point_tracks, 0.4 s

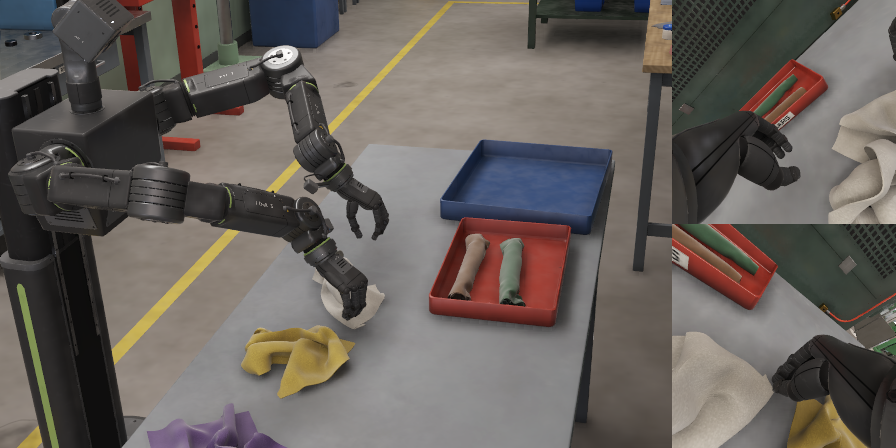R 32 162 1766, 7 89 44, 84 18 -51, 0, tips 12 36 104, 18 44 106, 3 41 105, -11 42 102, -23 44 92. L 64 20 1922, 9 90 42, -96 -3 27, 20, tips 12 -23 105, 18 -56 106, 3 -55 105, -11 -56 102, -23 -57 92. Base. Camera 1757, -5 -90 -43
0: (347.6, 252.8, 1.713)
1: (347.5, 307.6, 1.771)
2: (356.5, 310.0, 1.761)
3: (0.012, 0.036, 0.104)
4: (0.018, 0.044, 0.106)
5: (0.003, 0.041, 0.105)
6: (-0.011, 0.042, 0.102)
7: (-0.023, 0.044, 0.092)
10: (361.7, 178.6, 1.871)
11: (356.7, 232.2, 1.927)
12: (375.5, 232.9, 1.916)
13: (0.012, -0.023, 0.105)
14: (0.018, -0.056, 0.106)
15: (0.003, -0.055, 0.105)
16: (-0.011, -0.056, 0.102)
17: (-0.023, -0.057, 0.092)
base: (0.000, 0.000, 0.000)

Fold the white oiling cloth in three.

0: (346.2, 253.5, 1.702)
1: (346.0, 307.6, 1.763)
2: (356.0, 309.0, 1.756)
3: (0.012, 0.039, 0.104)
4: (0.018, 0.040, 0.105)
5: (0.003, 0.040, 0.105)
10: (360.8, 191.2, 1.853)
11: (355.4, 245.2, 1.908)
12: (374.6, 245.3, 1.900)
13: (0.013, -0.023, 0.105)
15: (0.003, -0.056, 0.106)
17: (-0.023, -0.058, 0.092)
